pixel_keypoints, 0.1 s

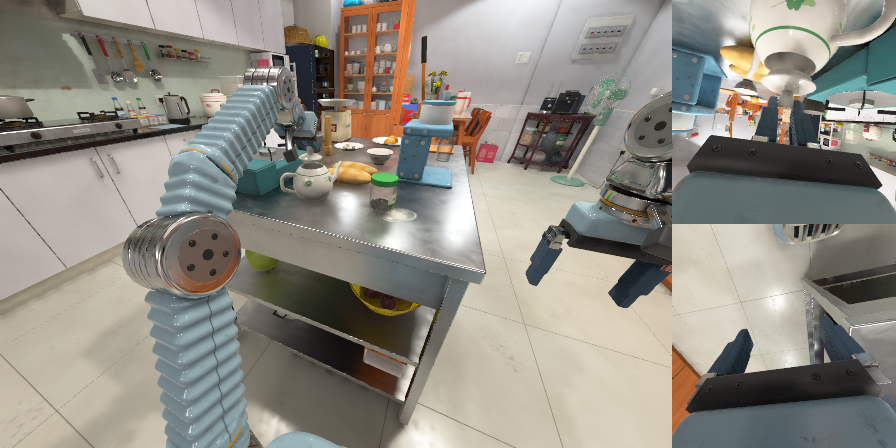R 366 92 342, 0 85 52, -92 -21 34, 94. L -71 -221 626, 22 11 97, -96 -14 23, 20. Camera 297, 0 -85 -52

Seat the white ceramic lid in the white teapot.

R790486500 L457345500468380499480381502
